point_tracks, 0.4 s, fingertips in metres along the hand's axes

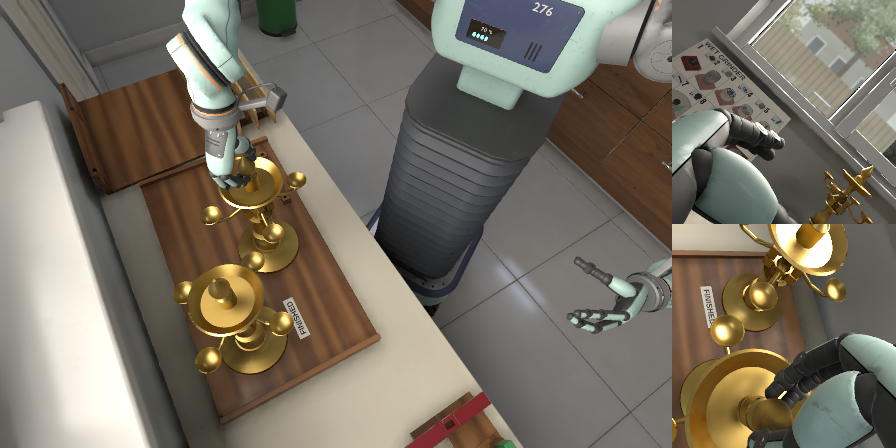R -146 -91 641, 22 7 97, -44 90 3, 24, tips 13 19 105, 20 55 106, 5 57 106. L 383 101 619, -92 -38 8, 36 -76 54, 81, tips 13 10 103, 18 -89 104, 3 -89 105. Camera 829, 2 -49 -87
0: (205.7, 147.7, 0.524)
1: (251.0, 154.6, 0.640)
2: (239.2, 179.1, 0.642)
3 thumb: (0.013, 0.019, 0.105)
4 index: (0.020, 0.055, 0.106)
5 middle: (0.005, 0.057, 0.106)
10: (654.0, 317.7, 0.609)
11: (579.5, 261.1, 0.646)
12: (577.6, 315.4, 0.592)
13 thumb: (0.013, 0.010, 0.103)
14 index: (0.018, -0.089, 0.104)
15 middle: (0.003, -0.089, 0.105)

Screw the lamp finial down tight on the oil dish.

0: (188.3, 124.2, 0.543)
1: (250.8, 161.6, 0.637)
2: (236.4, 169.1, 0.646)
3 thumb: (0.014, 0.026, 0.103)
4 index: (0.019, 0.052, 0.104)
5 middle: (0.005, 0.050, 0.104)
10: (653.7, 317.5, 0.609)
11: (579.2, 260.9, 0.646)
12: (577.2, 315.2, 0.592)
